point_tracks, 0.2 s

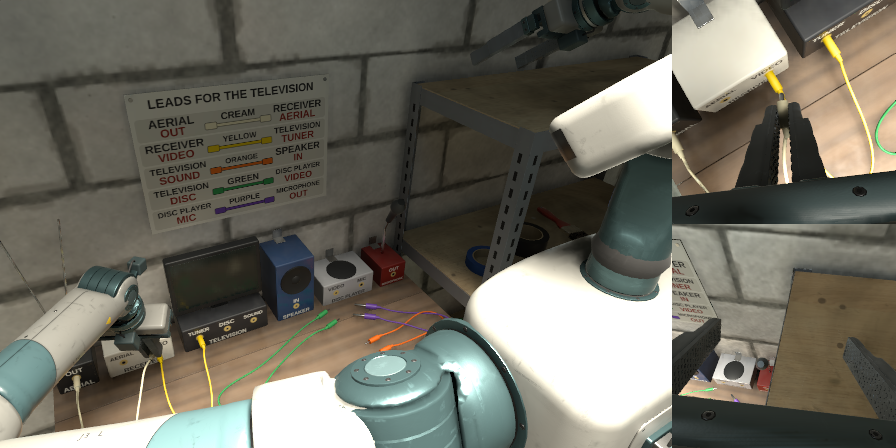R 324 -325 925, -53 16 83, 82 -14 55, 128. L -364 249 931, -6 56 83, 100 -2 9, 11. Base. Camera 817, 3 -85 -52
0: (556.1, 26.6, 0.825)
1: (475.1, 55.9, 0.884)
2: (522.6, 59.7, 0.966)
10: (133.4, 325.8, 0.832)
11: (159.2, 348.5, 0.933)
12: (143.3, 349.3, 0.930)
base: (0.000, 0.000, 0.000)

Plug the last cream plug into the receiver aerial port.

0: (556.1, 26.7, 0.825)
1: (475.2, 55.9, 0.884)
2: (522.6, 59.8, 0.966)
10: (123.3, 347.7, 0.845)
11: (141.2, 367.5, 0.945)
12: (130.6, 369.7, 0.939)
